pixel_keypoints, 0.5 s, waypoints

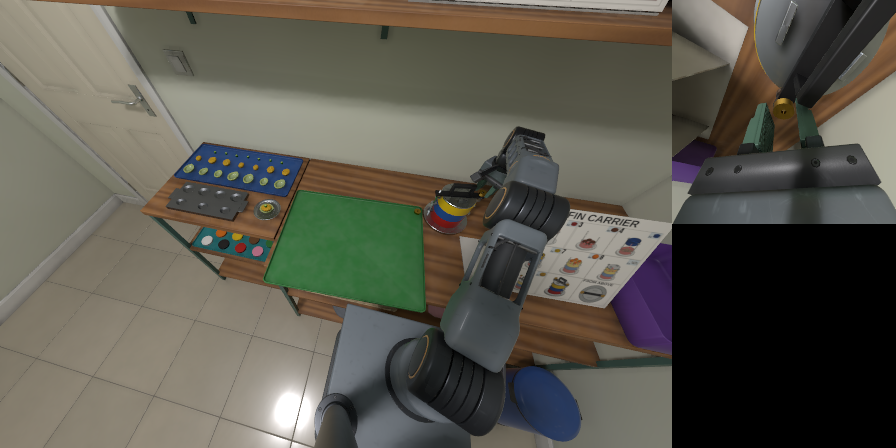R 516 -119 774, 1 56 83, -54 -69 47, 30. Base. Head 14 55. Camera 744, 0 -57 -82

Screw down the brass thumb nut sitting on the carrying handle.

R667411514649456517641446508 B500500500
